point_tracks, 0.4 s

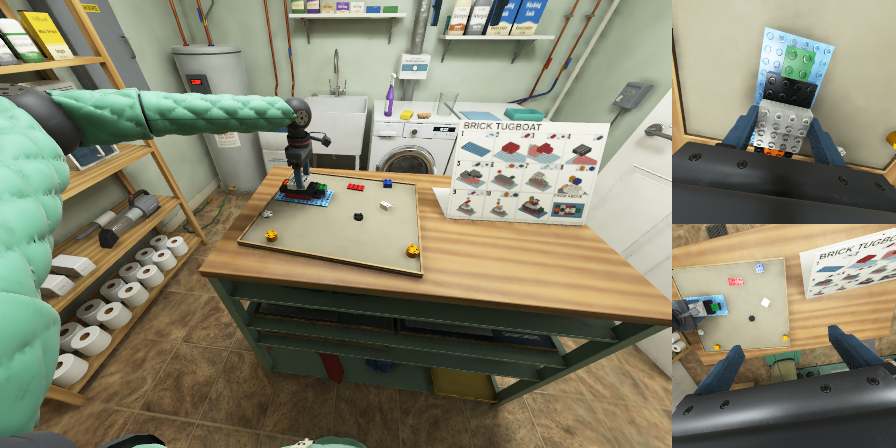R 264 -420 457, 0 76 65, 100 5 -6, 110. L -113 -153 770, 0 76 65, -22 64 -74, 62. Camera 469, 0 -76 -65
0: (491.1, -78.9, 0.379)
1: (431.9, 17.6, 0.461)
2: (497.7, 17.1, 0.453)
10: (298.4, 144.2, 0.692)
11: (298.1, 184.8, 0.740)
12: (305.9, 173.0, 0.801)

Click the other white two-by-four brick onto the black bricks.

0: (491.3, -79.3, 0.378)
1: (432.0, 17.4, 0.461)
2: (497.8, 17.0, 0.453)
10: (298.9, 148.1, 0.699)
11: (299.0, 187.2, 0.751)
12: (305.8, 176.7, 0.805)
